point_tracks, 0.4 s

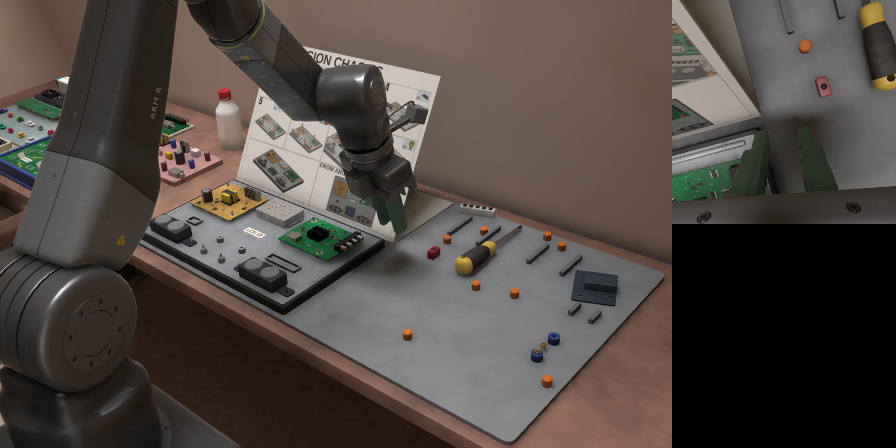R 84 -6 1152, 27 74 62, 60 37 -71, 23. Base. Camera 1355, -7 -86 -50
0: (371.7, 155.7, 1.078)
1: (381.8, 213.7, 1.167)
2: (400.5, 224.3, 1.137)
base: (0.000, 0.000, 0.000)

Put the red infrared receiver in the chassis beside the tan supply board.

0: (414.2, 170.6, 1.067)
1: (418.2, 225.4, 1.161)
2: (442.0, 233.8, 1.135)
